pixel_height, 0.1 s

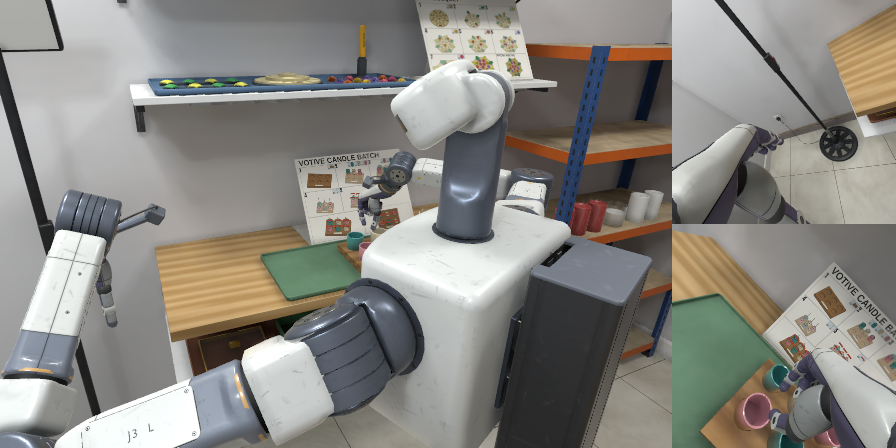R 105 533 1261, 0 100 1, -60 -1 80, 13, tips 15 27 124, 15 67 125, 6 43 75, -10 40 66, -21 39 59. L -400 439 663, 0 100 0, 73 0 -68, 96, tips 15 12 123, 21 -106 124, 4 -106 125, -12 -107 122, -28 -104 102. Base. Camera 675, 1 39 92, 100 -2 0

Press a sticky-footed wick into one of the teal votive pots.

R368223142500500500496t500503499i500495499m500500499l500500500 B500498500
